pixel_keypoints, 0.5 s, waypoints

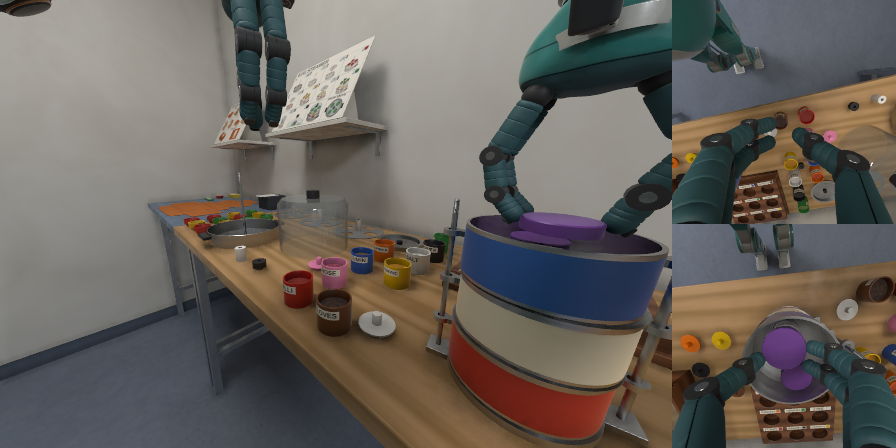R 187 -13 183, 1 97 24, -66 -18 73, 42, tips 0 -29 145, 12 31 146, -12 28 146. L -81 -117 231, -1 97 25, -48 -22 85, 17, tips 0 18 146, 12 -16 147, -12 -17 147. Base. Head 46 14. Camera 230, 0 -97 -25

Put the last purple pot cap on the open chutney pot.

R761252530763506562684490499t500503499i500496500m500501500 L411126501418334491424324508t500501500i500500500m500500500 B500500500 E500500
